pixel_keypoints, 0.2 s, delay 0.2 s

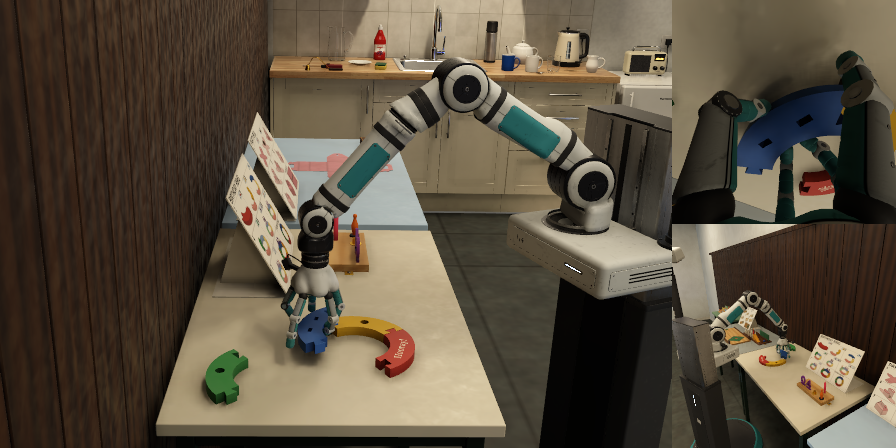R -48 226 1759, -2 94 33, 97 9 -21, 50, tips 0 -38 146, 90 -29 145, 14 26 144, -15 27 145, -90 -29 145. Base. Camera 1661, 2 -94 -34

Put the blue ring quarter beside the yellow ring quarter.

R477579500464651499489655501t500534482i500500500m514475492r488473491l500500500
